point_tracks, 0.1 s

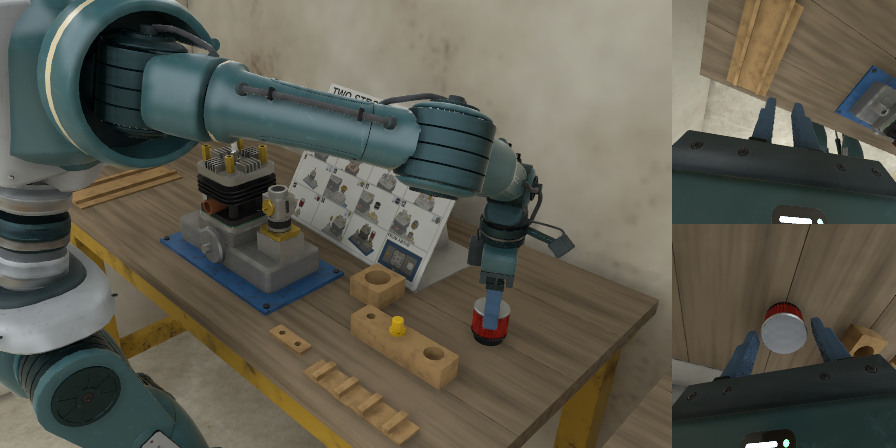R 242 128 962, 0 89 46, -28 44 -85, 68. L -482 -295 1335, 1 89 46, 83 25 -50, 22. Base. Camera 619, 0 -89 -46
0: (500.9, 238.0, 0.906)
1: (493.0, 290.7, 0.999)
2: (489.3, 322.2, 0.925)
10: (100.7, 28.6, 1.280)
11: (117.5, 87.5, 1.325)
12: (104.9, 84.8, 1.345)
base: (0.000, 0.000, 0.000)

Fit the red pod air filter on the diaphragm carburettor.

0: (499.0, 249.1, 0.914)
1: (491.9, 300.2, 1.007)
2: (488.0, 332.3, 0.933)
10: (100.7, 28.6, 1.280)
11: (117.5, 87.5, 1.325)
12: (104.8, 84.9, 1.345)
